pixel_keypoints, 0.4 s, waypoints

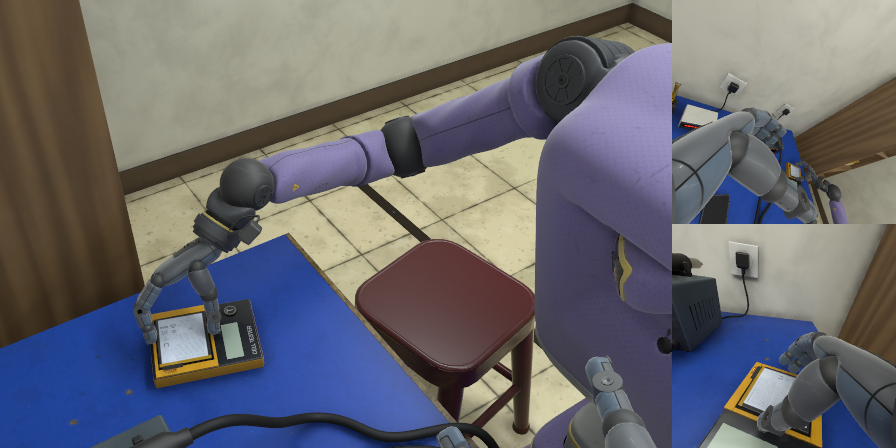R -198 134 977, 6 99 14, -98 8 -20, 64, tips 17 1 106, 26 81 107, 7 81 107. L 120 117 463, -33 -49 81, 88 -47 8, 83, tips 17 11 104, 26 -92 107, 7 -92 107. Camera 779, 0 -76 -65

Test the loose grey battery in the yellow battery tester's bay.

R338506493380638494310650493t500496500i500503500m500503500 L827925500764723500622845500
